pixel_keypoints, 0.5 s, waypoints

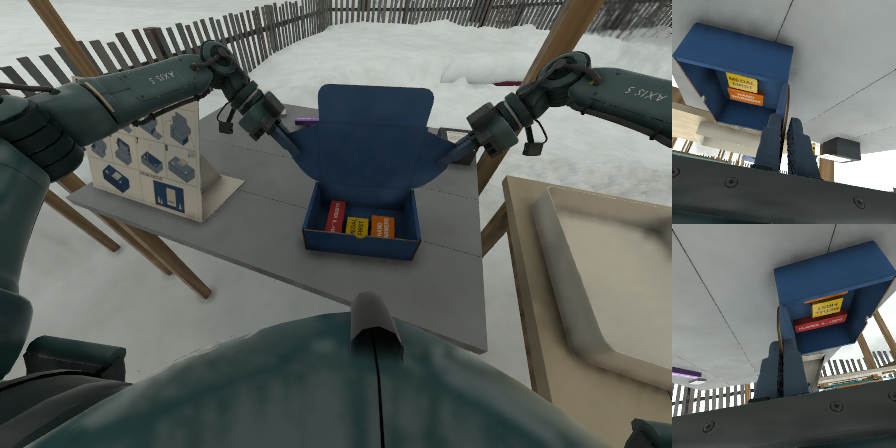R 241 -144 500, -63 44 64, -15 74 -66, 2. L -97 -178 532, 63 59 51, 15 -74 66, 9. Base. Head 7 49. Camera 453, 0 -66 -75

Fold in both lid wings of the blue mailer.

R669366406606410461604415473 L413338436458390471459398482 B500500500 E500500
